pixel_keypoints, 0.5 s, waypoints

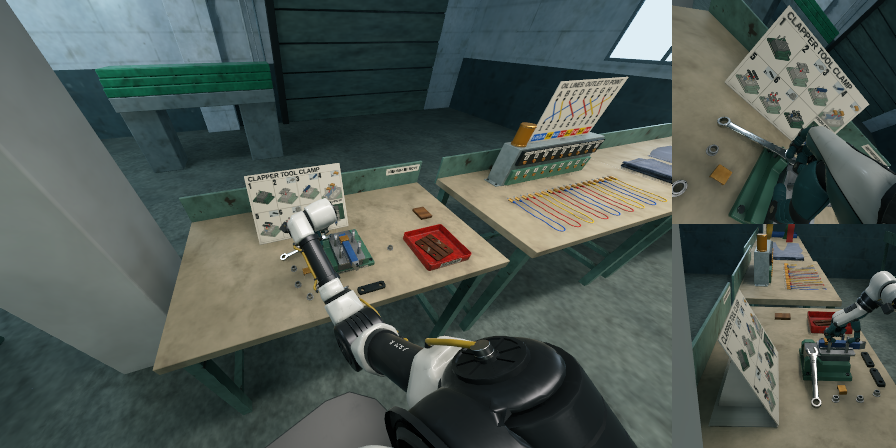R -67 58 805, 10 74 67, -31 -61 73, 23, tips 16 20 107, 17 73 107, 6 44 74, -10 40 66, -21 39 60. Base. Camera 1568, 0 -76 -65

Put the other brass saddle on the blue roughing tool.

R465528570471565569469556557t500499501i500500500m500500500r500500500l500500500 B500500500
